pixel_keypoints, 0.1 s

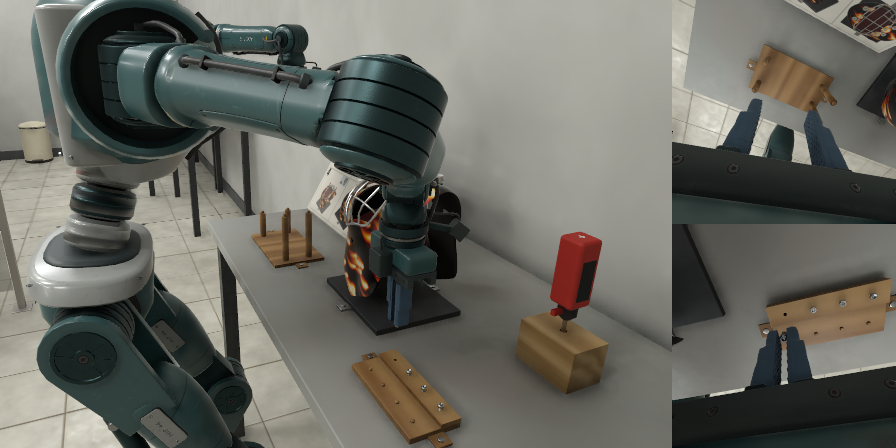R 94 137 758, -1 94 35, 41 33 -85, 8. L -101 -211 1177, -1 94 35, 59 29 -76, 46. Base. Camera 489, 2 -94 -35

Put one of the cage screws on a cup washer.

R567465480559577476567585484 L455286500 B500500500
